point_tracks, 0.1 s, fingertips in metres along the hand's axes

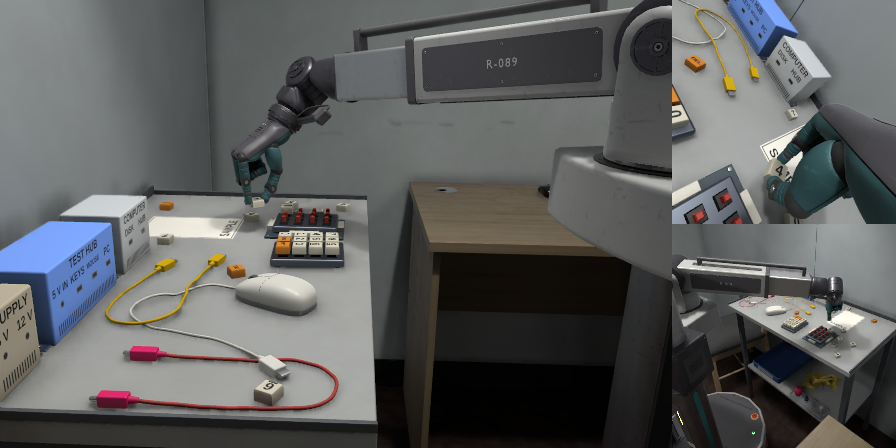R -143 -49 1113, -2 96 29, -89 12 -44, 0, tips 15 32 121, 16 63 122, 7 32 71, -8 28 65, -17 31 57. Base. Camera 350, 2 -96 -29
0: (254.2, 128.9, 1.078)
1: (260.7, 195.2, 1.118)
2: (250.0, 196.3, 1.109)
3 thumb: (0.015, 0.032, 0.121)
4 index: (0.016, 0.063, 0.122)
5 middle: (0.007, 0.032, 0.071)
6 ring: (-0.008, 0.028, 0.065)
7 little: (-0.017, 0.031, 0.057)
base: (0.000, 0.000, 0.000)

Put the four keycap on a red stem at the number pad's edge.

0: (279.2, 130.8, 1.075)
1: (285.0, 197.7, 1.111)
2: (273.8, 197.9, 1.108)
3 thumb: (0.017, 0.045, 0.116)
4 index: (0.017, 0.050, 0.119)
5 middle: (0.007, 0.032, 0.070)
6 ring: (-0.008, 0.028, 0.064)
7 little: (-0.016, 0.031, 0.057)
